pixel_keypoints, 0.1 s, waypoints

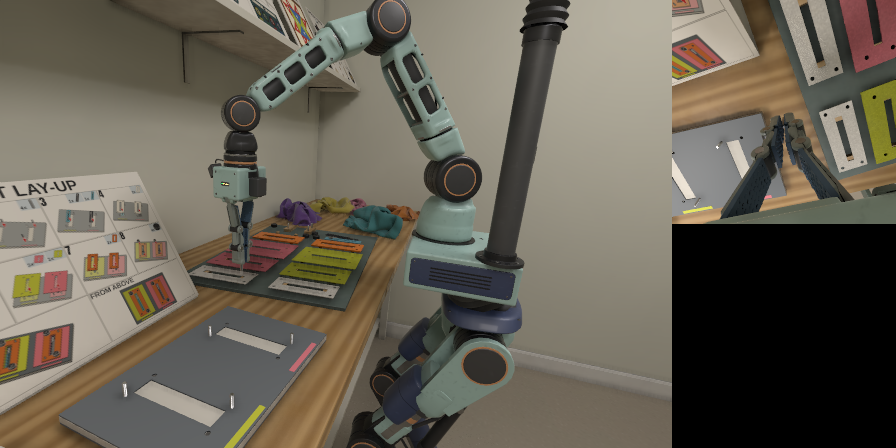R -200 62 707, -6 97 25, 35 -21 91, 4. Base. Camera 359, 6 -97 -24

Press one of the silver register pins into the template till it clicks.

R390471385388566392394562386 B500500500
